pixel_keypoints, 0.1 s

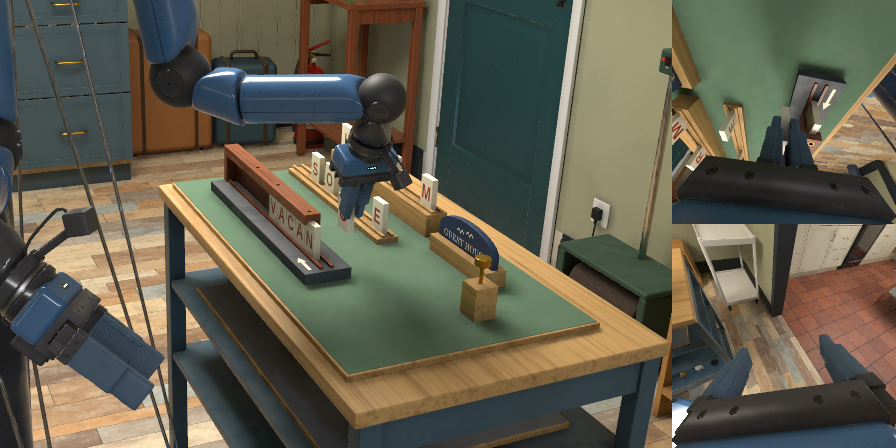R -185 143 942, 78 61 13, 8 11 -99, 94. L 26 -27 1641, -19 73 66, -90 13 -41, 11. Base. Camera 720, 4 -92 -38

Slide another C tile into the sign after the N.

R203610500 L520409478499495480510493477 B500500500
